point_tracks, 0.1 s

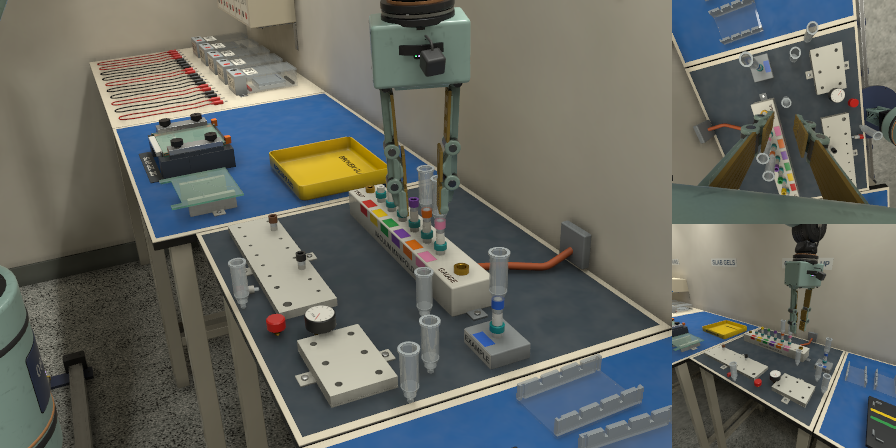R 118 -40 1010, 8 89 45, -100 6 5, 41. Base. Camera 600, -7 -90 -44
0: (419.3, 109.5, 0.955)
1: (443.9, 192.2, 1.008)
2: (399.4, 195.1, 1.011)
base: (0.000, 0.000, 0.000)

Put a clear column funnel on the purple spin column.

0: (420.0, 142.2, 0.960)
1: (444.4, 224.7, 1.008)
2: (399.8, 225.3, 1.016)
